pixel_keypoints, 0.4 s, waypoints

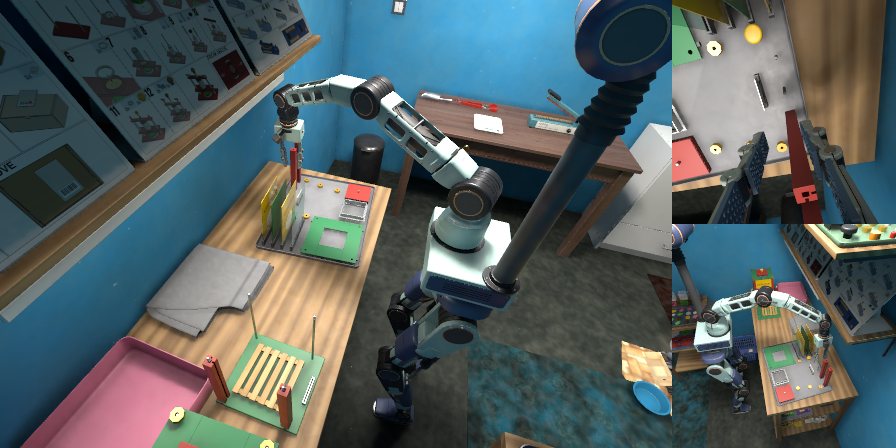R -171 -243 1343, -3 62 79, -98 -17 10, 43. Base. Camera 928, 7 -73 -68

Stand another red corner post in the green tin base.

R452370505461409505446404505 B500500500
